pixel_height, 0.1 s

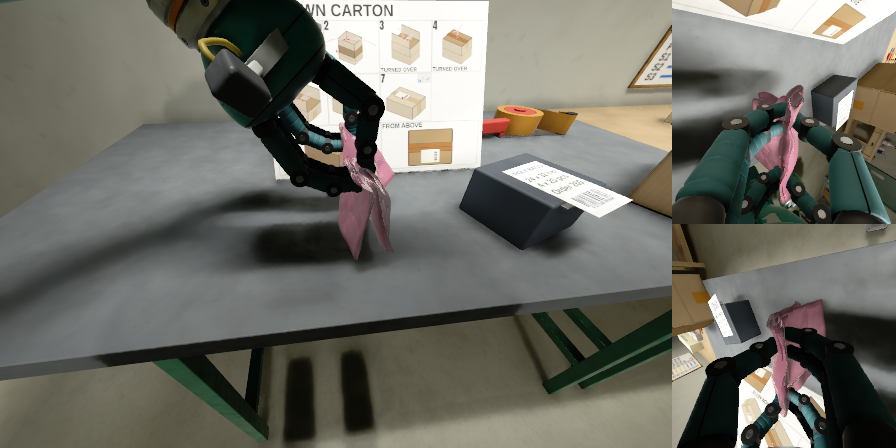R 19 112 214, 63 78 7, -77 63 -8, 0, tips 0 -11 143, 12 6 145, -12 7 145. L 8 115 314, 62 78 7, 78 -62 9, 0, tips 0 13 145, 12 -2 147, -12 -4 147. Base. Head -7 40. Camera 235, 0 65 76, 100 0 0

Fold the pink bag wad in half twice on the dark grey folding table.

R354170122501500492499t500519490i500485492m500483491 L340136119501500492501t500474487i500521488m500520489 E501500
